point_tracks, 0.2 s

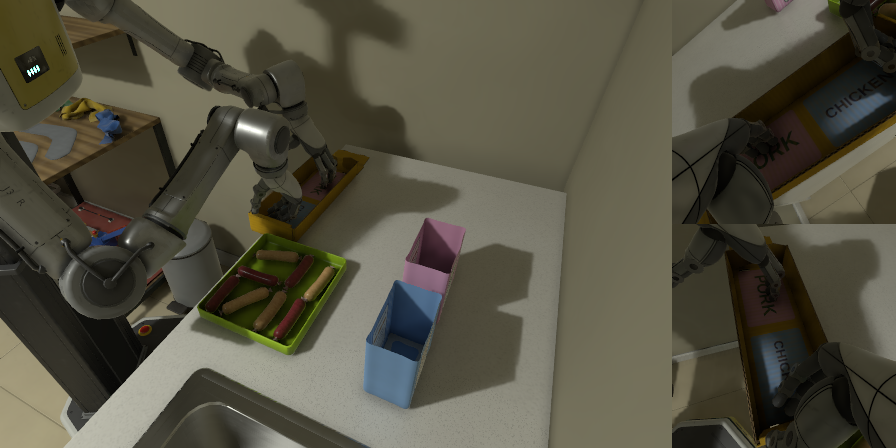R -159 -31 897, -56 59 58, 79 17 59, 24, tips 15 30 134, 25 71 135, 6 71 135, -11 72 131. L -96 -142 1062, -31 61 73, -85 -53 8, 104, tips 6 29 124, 25 -130 123, 7 -128 124, -11 -131 120. Base. Camera 607, -1 -77 -64
0: (290.5, 173.8, 0.827)
1: (254.7, 207.4, 0.884)
2: (272.4, 211.1, 0.910)
3: (0.015, 0.030, 0.134)
4: (0.025, 0.071, 0.135)
5: (0.006, 0.071, 0.135)
6: (-0.011, 0.072, 0.131)
10: (310.4, 134.3, 0.975)
11: (278.9, 157.4, 1.067)
12: (318.2, 181.5, 1.057)
13: (0.006, 0.029, 0.124)
14: (0.025, -0.130, 0.123)
15: (0.007, -0.128, 0.124)
16: (-0.011, -0.131, 0.120)
base: (0.000, 0.000, 0.000)

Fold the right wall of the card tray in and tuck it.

0: (290.1, 177.9, 0.833)
1: (255.2, 211.7, 0.889)
2: (273.0, 215.7, 0.914)
6: (-0.012, 0.065, 0.129)
10: (312.8, 139.7, 0.984)
11: (278.9, 159.6, 1.073)
12: (317.0, 185.7, 1.069)
15: (0.005, -0.144, 0.120)
